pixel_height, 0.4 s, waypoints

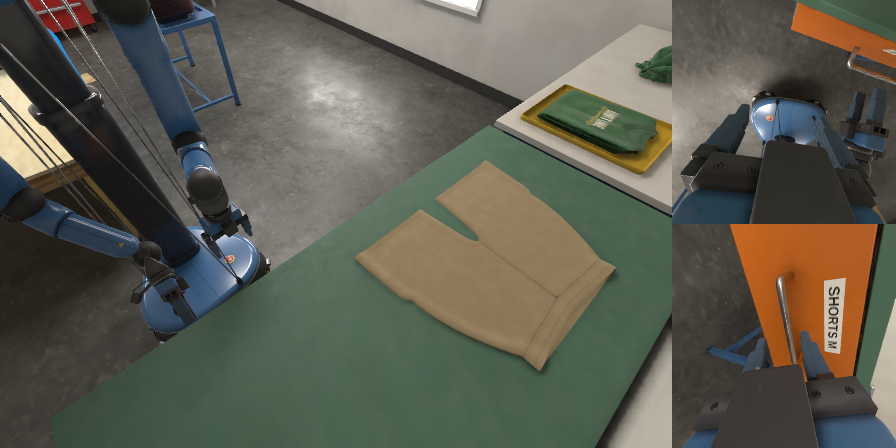R -438 861 330, 55 50 -66, 32 -86 -39, 45. L -306 715 496, 0 100 0, -70 0 -72, 94. Base. Camera 970, -1 79 61, 100 2 0

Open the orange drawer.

R198333086 L232241255
